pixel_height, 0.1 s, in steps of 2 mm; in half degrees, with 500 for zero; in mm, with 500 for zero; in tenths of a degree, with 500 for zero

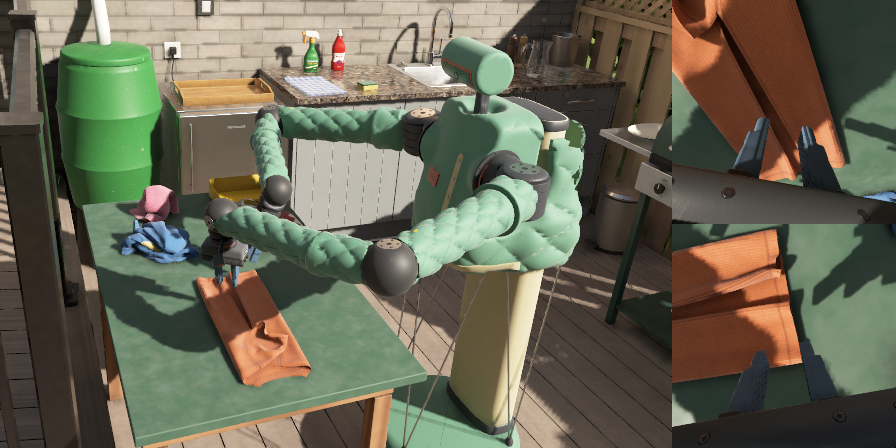R -181 978 1778, -31 94 -14, -41 0 91, 33. L -224 954 1588, 4 98 17, -97 0 23, 31. Base. Camera 1856, 3 44 90, 100 -7 0

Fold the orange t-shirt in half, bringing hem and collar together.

R251254438 L220275451504519499501 B500500500
